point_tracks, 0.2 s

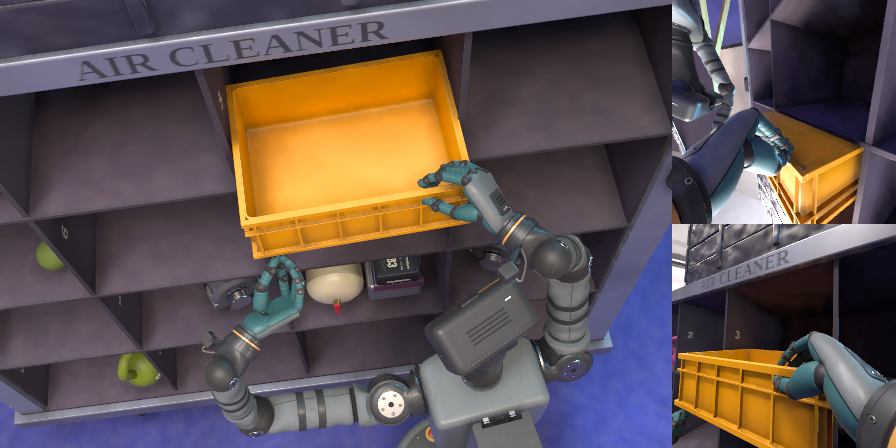R 151 -50 1448, -82 -7 57, -16 -92 -35, 8, tips 16 36 125, 20 65 125, 3 52 125, -12 53 122, -26 77 108. L -100 65 1571, 9 -98 -20, -85 3 -52, 0, tips 13 -40 123, 21 -49 125, 4 -49 125, -12 -51 122, -27 -53 109. Camera 1787, -8 -44 -89
0: (495.4, 196.0, 1.379)
1: (428.8, 200.0, 1.453)
2: (426.7, 184.1, 1.443)
3: (0.016, 0.036, 0.125)
4: (0.020, 0.065, 0.125)
5: (0.003, 0.052, 0.125)
6: (-0.012, 0.053, 0.122)
7: (-0.026, 0.077, 0.108)
10: (273.1, 324.4, 1.595)
11: (273.5, 260.0, 1.566)
12: (283.5, 259.5, 1.577)
13: (0.013, -0.040, 0.123)
14: (0.021, -0.049, 0.125)
15: (0.004, -0.049, 0.125)
16: (-0.012, -0.051, 0.122)
17: (-0.027, -0.053, 0.109)

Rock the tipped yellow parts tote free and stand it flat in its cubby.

0: (491.0, 188.8, 1.387)
1: (424.9, 192.4, 1.461)
2: (423.0, 177.3, 1.452)
3: (0.015, 0.038, 0.124)
4: (0.020, 0.067, 0.125)
5: (0.004, 0.054, 0.125)
6: (-0.012, 0.056, 0.122)
7: (-0.026, 0.078, 0.108)
10: (273.0, 325.8, 1.569)
11: (273.2, 260.2, 1.541)
12: (284.0, 260.1, 1.549)
13: (0.014, -0.042, 0.122)
14: (0.022, -0.050, 0.125)
15: (0.003, -0.049, 0.124)
16: (-0.012, -0.050, 0.122)
17: (-0.027, -0.054, 0.109)
